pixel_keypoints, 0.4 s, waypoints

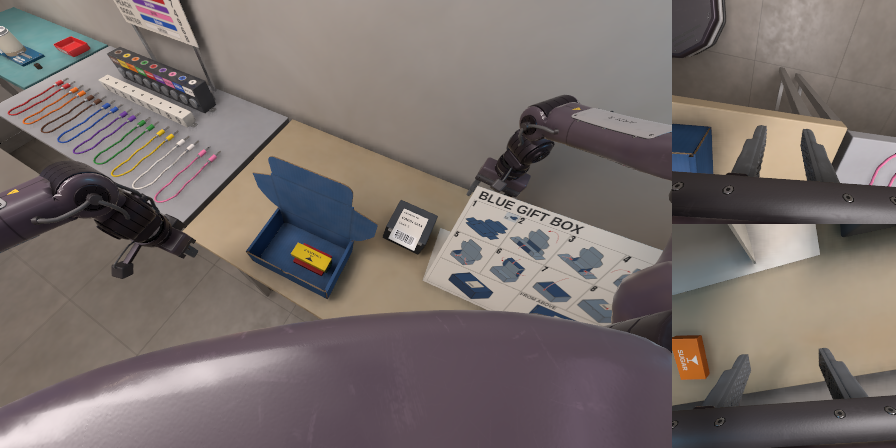R 438 -77 759, 0 48 88, -81 -51 28, 70. L -376 62 635, -6 37 93, -92 -38 9, 35. Base. Camera 716, 0 -49 -87

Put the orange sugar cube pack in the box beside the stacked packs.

R728464480712512480681486485 L322512503341529502359542502 B500500500
